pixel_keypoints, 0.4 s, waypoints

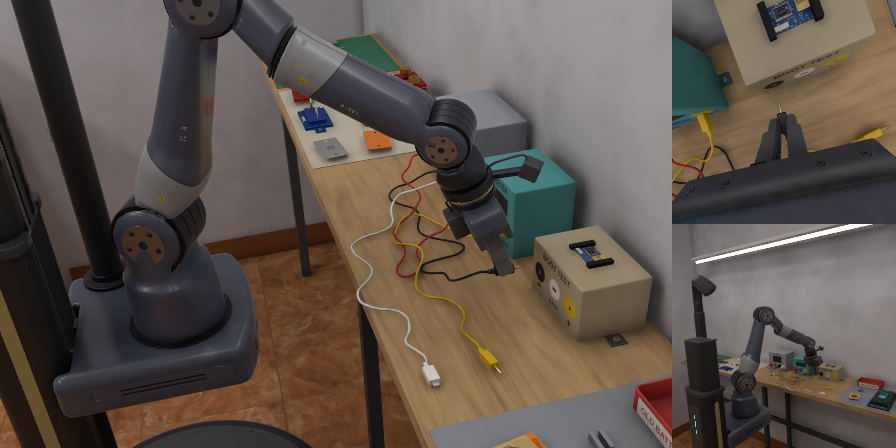R 233 54 1058, 42 75 50, 14 50 -86, 11. Base. Camera 674, -8 -86 -51

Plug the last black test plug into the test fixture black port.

R636459508661548506666560515 B500500500
